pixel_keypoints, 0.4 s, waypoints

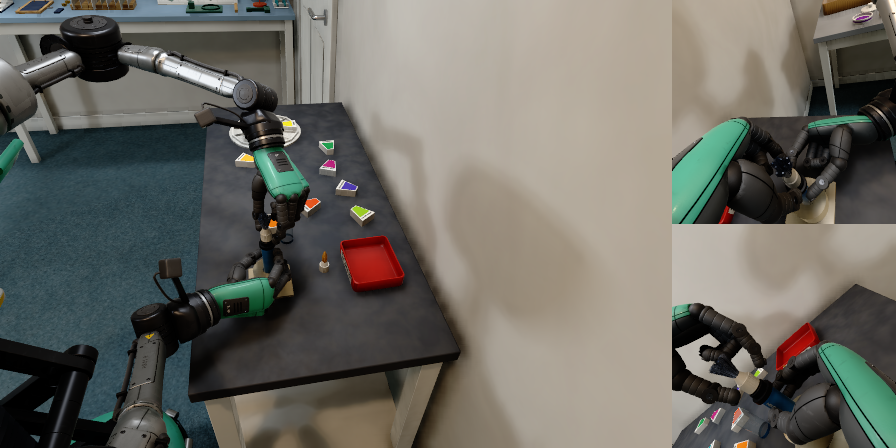R -120 58 743, 16 -52 84, 98 18 -7, 16, tips 15 30 124, 24 60 126, 6 62 126, -10 43 55, -22 42 51. L -115 11 716, -23 86 46, -68 -47 55, 17, tips 15 -24 124, 15 -70 125, 7 -43 74, -10 -40 66, -22 -40 59. Camera 1409, 4 -76 -65

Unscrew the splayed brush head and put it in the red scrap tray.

R408617501426546500437550501t502526491i496482492m500491497r500499500l501500500 L448427464434502500428518494t500500500i500500500m499500499r500500500l500501501
